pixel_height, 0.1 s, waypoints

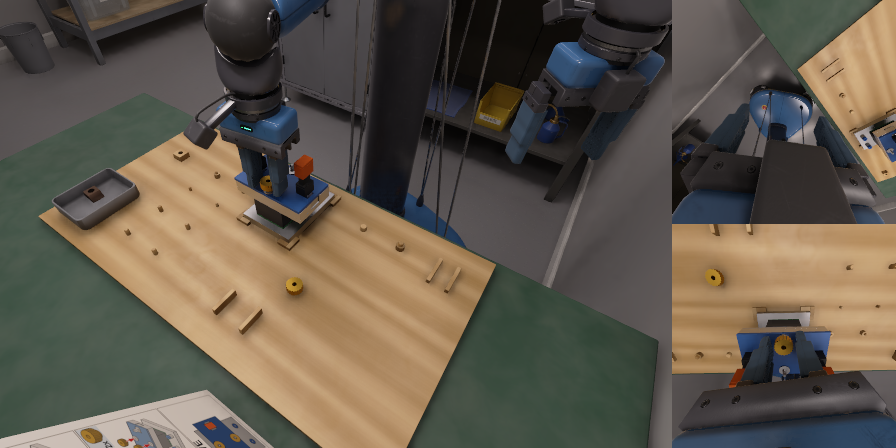R -96 373 420, 0 100 0, -90 0 43, 33. L 284 279 384, 0 100 0, -100 0 -10, 94. Base. Camera 481, 1 74 67, 100 -2 0

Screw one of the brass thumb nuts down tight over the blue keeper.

R267180107500501500467 L555147202 B500500500
